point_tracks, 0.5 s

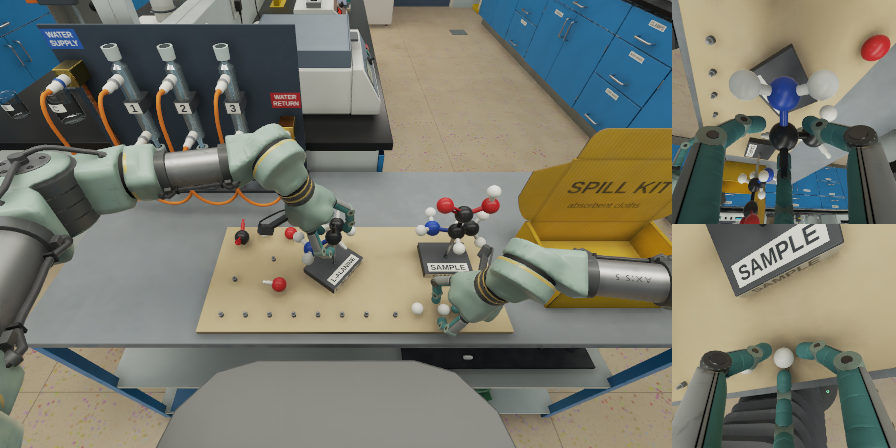R 224 174 644, -18 46 87, 59 75 -28, 33, tips 0 -24 146, 21 12 146, -21 12 146. L -9 24 646, 35 51 79, -75 -35 56, 48, tips 0 32 146, 27 -16 146, -28 -16 146. Base. Head 0 48. Camera 1387, 0 -67 -75
0: (478.6, 292.3, 0.540)
1: (436.0, 297.8, 0.651)
2: (453.8, 319.2, 0.636)
3: (0.000, -0.024, 0.146)
4: (0.021, 0.012, 0.146)
5: (-0.021, 0.012, 0.146)
10: (305.9, 201.7, 0.552)
11: (318.6, 228.7, 0.665)
12: (343.3, 241.1, 0.627)
13: (0.000, 0.032, 0.146)
14: (0.027, -0.016, 0.146)
15: (-0.028, -0.016, 0.146)
base: (0.000, 0.000, 0.000)
head: (0.001, 0.839)

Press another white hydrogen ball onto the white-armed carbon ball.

0: (478.1, 292.8, 0.541)
1: (438.0, 301.1, 0.651)
2: (451.1, 316.9, 0.640)
3: (0.000, -0.017, 0.146)
4: (0.015, 0.008, 0.146)
5: (-0.016, 0.009, 0.146)
10: (305.9, 201.6, 0.552)
11: (323.8, 231.2, 0.657)
12: (337.6, 238.1, 0.636)
13: (0.000, 0.021, 0.145)
14: (0.017, -0.010, 0.145)
15: (-0.017, -0.009, 0.145)
